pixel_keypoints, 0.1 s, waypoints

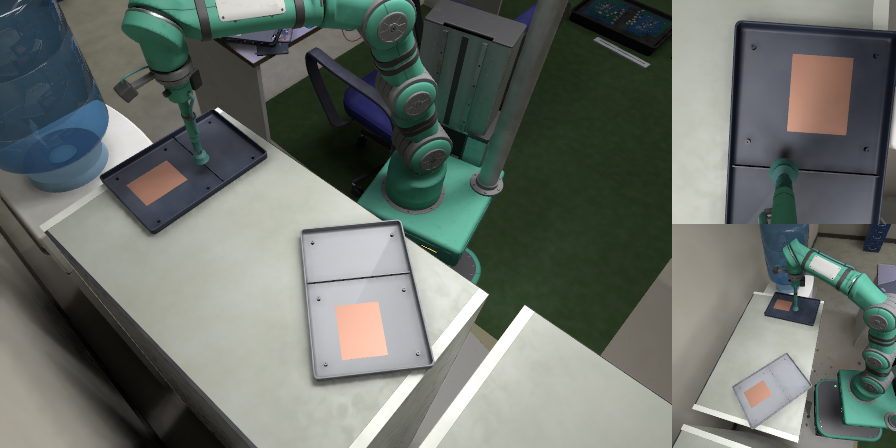R -272 -131 1027, 1 58 81, -85 -42 31, 40. Camera 794, 0 -58 -81

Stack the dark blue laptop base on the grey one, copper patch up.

R339340512357409517349403505
